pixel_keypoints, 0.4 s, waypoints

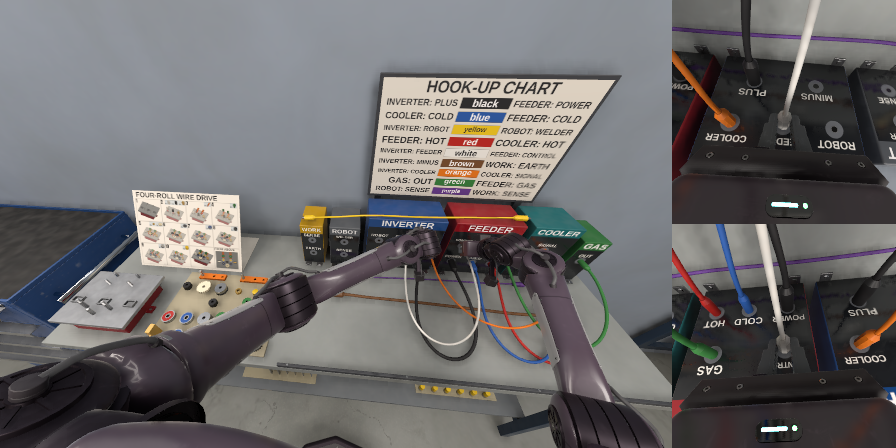R 442 89 761, 6 13 99, -100 -5 6, 18. L 238 78 776, 6 13 99, -100 -6 7, 18. Base. Camera 1607, 0 -75 -66

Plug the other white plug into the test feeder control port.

R647530520630532518623531516 L576524521564527517570527519 B500500500
